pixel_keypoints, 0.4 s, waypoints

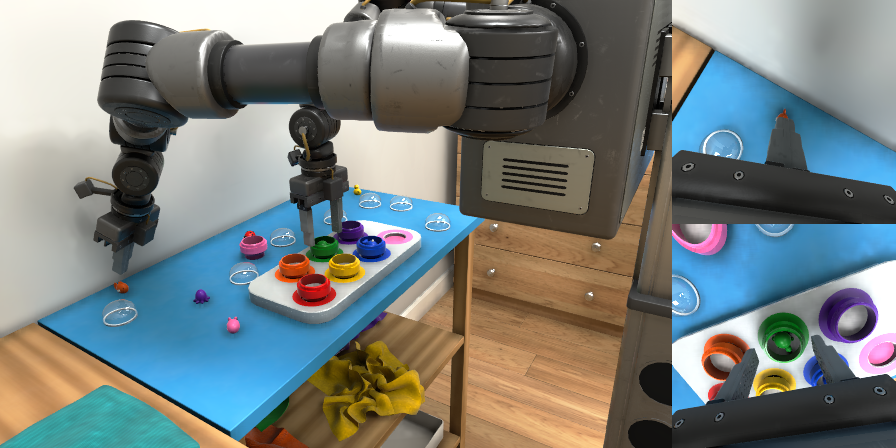R -24 16 1018, 6 92 39, 67 -32 66, 66. L -393 76 967, -34 81 48, 33 -38 87, 0. Base. Camera 475, -6 -92 -39

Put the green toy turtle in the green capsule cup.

R483440509472540509502516509 L295481500290556502280565497 B500500500
